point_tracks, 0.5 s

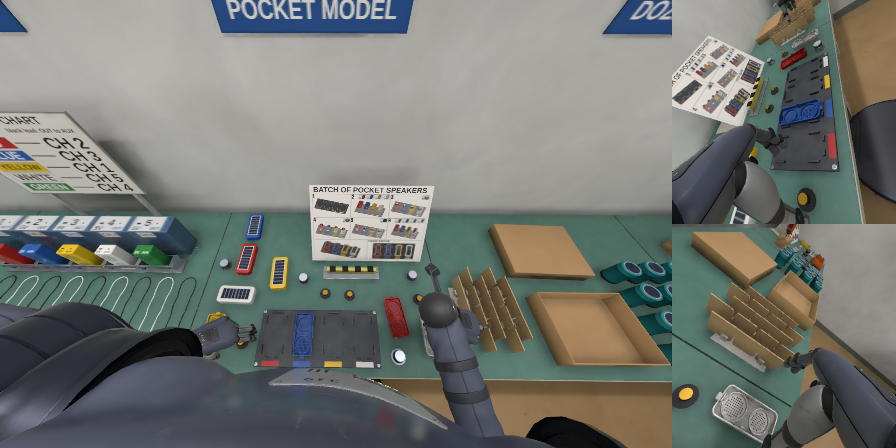R 312 281 622, 0 58 81, 100 4 -2, 96, tips 15 -12 123, 23 106 124, 6 106 125, -10 40 66, -21 39 60. L -275 331 609, -1 58 81, -87 40 -29, 82, tips 15 2 125, 24 -96 126, 6 -95 125, -10 -40 66, -22 -39 59. Base. Camera 801, 0 -58 -81
0: (468.5, 313.4, 0.524)
1: (426.4, 323.4, 0.623)
2: (468.6, 325.3, 0.620)
3: (0.015, -0.012, 0.123)
4: (0.023, 0.106, 0.124)
5: (0.006, 0.106, 0.125)
6: (-0.010, 0.040, 0.066)
7: (-0.021, 0.039, 0.060)
10: (215.0, 337.6, 0.512)
11: (214.6, 355.6, 0.594)
12: (252.3, 334.5, 0.624)
13: (0.015, 0.002, 0.125)
14: (0.024, -0.096, 0.126)
15: (0.006, -0.095, 0.125)
16: (-0.010, -0.040, 0.066)
17: (-0.022, -0.039, 0.059)
base: (0.000, 0.000, 0.000)

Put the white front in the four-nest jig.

0: (459.9, 318.2, 0.560)
1: (423.4, 327.1, 0.658)
2: (459.3, 328.7, 0.656)
3: (0.015, -0.002, 0.124)
4: (0.024, 0.096, 0.126)
5: (0.006, 0.096, 0.125)
6: (-0.010, 0.040, 0.067)
10: (214.9, 337.6, 0.512)
11: (214.7, 355.6, 0.594)
12: (252.2, 334.5, 0.624)
17: (-0.021, -0.039, 0.059)
